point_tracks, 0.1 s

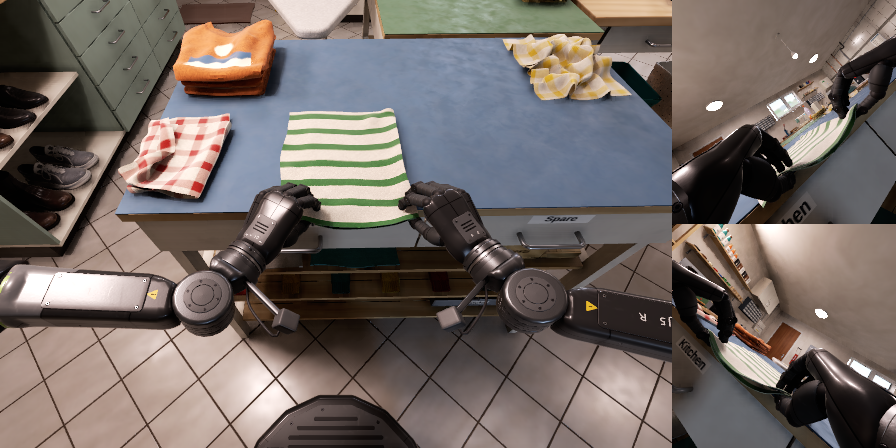R 123 -21 547, -38 -17 91, -32 -90 -30, 3, tips 16 41 121, 20 58 124, 4 59 124, -12 58 122, -28 60 109. L -44 -20 546, 38 -17 91, -32 90 30, 7, tips 15 -35 124, 21 -58 125, 4 -57 125, -13 -58 122, -28 -60 110. Base. Head 0 49. Camera 1305, 0 -58 -81
0: (458.7, 221.9, 0.438)
1: (408.9, 216.5, 0.551)
2: (405.5, 204.4, 0.544)
3: (0.016, 0.041, 0.121)
4: (0.020, 0.058, 0.124)
5: (0.004, 0.059, 0.124)
6: (-0.012, 0.058, 0.122)
7: (-0.028, 0.060, 0.109)
10: (269.4, 223.7, 0.437)
11: (306.9, 218.7, 0.550)
12: (311.6, 204.1, 0.542)
13: (0.015, -0.035, 0.124)
14: (0.021, -0.058, 0.125)
15: (0.004, -0.057, 0.125)
16: (-0.013, -0.058, 0.122)
17: (-0.028, -0.060, 0.110)
base: (0.000, 0.000, 0.000)
head: (-0.001, 0.848)

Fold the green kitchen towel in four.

0: (458.7, 221.9, 0.438)
1: (408.7, 215.8, 0.550)
2: (405.7, 205.2, 0.544)
3: (0.016, 0.044, 0.121)
4: (0.020, 0.056, 0.123)
5: (0.004, 0.057, 0.124)
6: (-0.012, 0.056, 0.122)
7: (-0.028, 0.058, 0.109)
10: (269.6, 223.7, 0.437)
11: (307.7, 216.8, 0.549)
12: (311.1, 206.2, 0.543)
13: (0.016, -0.045, 0.121)
14: (0.021, -0.053, 0.124)
15: (0.004, -0.052, 0.124)
16: (-0.013, -0.053, 0.122)
17: (-0.028, -0.054, 0.110)
head: (-0.001, 0.846)
